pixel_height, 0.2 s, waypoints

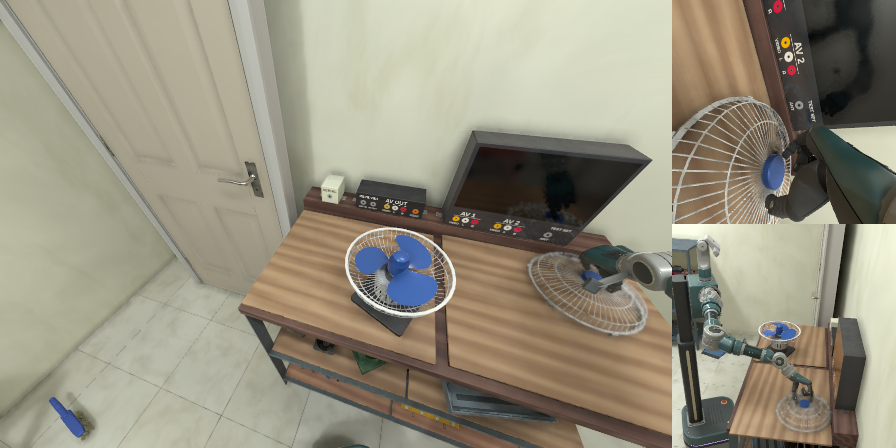R 702 511 353, 55 84 1, -1 0 100, 36, tips 15 11 124, 15 81 126, 6 44 75, -10 40 66, -21 39 60. Base. Camera 594, 0 67 74, 100 0 0

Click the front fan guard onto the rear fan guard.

R595277075500500500494t500504500i500495500m500500500r500500500l500500500 B500500500
